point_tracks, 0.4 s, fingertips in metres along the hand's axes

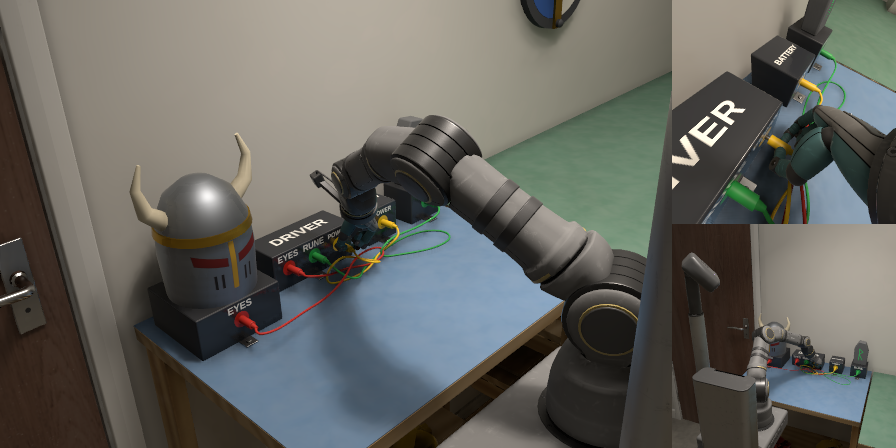R 20 52 1310, -42 77 48, 71 -5 71, 1, tips 15 29 90, 15 47 92, 6 38 52. Base. Camera 655, -7 -90 -44
0: (374.3, 200.0, 1.253)
1: (341.7, 251.1, 1.302)
2: (349.6, 250.2, 1.317)
3 thumb: (0.015, 0.029, 0.090)
4 index: (0.015, 0.047, 0.092)
5 middle: (0.006, 0.038, 0.052)
base: (0.000, 0.000, 0.000)

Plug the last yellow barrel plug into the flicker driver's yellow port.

0: (368.9, 199.0, 1.259)
1: (336.4, 249.6, 1.309)
2: (344.0, 248.6, 1.324)
3 thumb: (0.019, 0.054, 0.072)
4 index: (0.021, 0.022, 0.070)
